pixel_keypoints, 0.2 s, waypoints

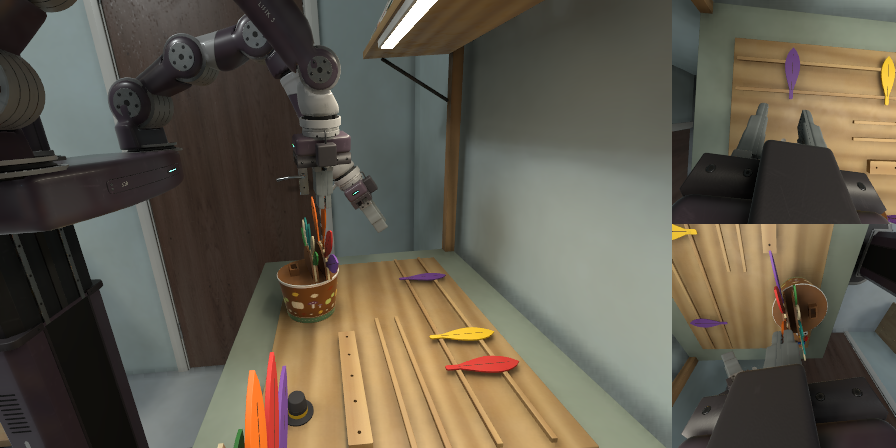R -24 -45 603, 2 89 45, -97 13 -22, 2. L 111 -3 805, 58 78 23, -6 32 -95, 40. Base. Camera 413, -6 -95 -30

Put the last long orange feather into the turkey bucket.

R484367500490462499482464501 L524453503549518504547506504 B500500500
